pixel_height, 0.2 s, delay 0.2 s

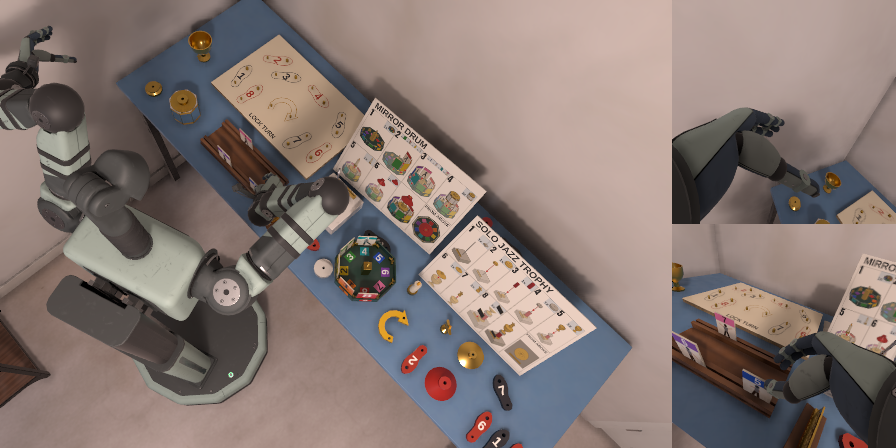R -95 1468 643, -41 82 40, 71 1 71, 24, tips 13 21 104, 20 57 105, 6 57 105, -8 34 55. L -564 1098 823, 64 46 61, 66 7 -75, 81, tips 13 10 103, 18 -89 104, 3 -89 105, -11 -90 102. Base. Camera 1586, 8 94 33, 100 -9 0

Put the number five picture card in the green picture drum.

R260184107500500500500t500499500i500500500m500500500r500500500 L059044488500500500500 B500500500
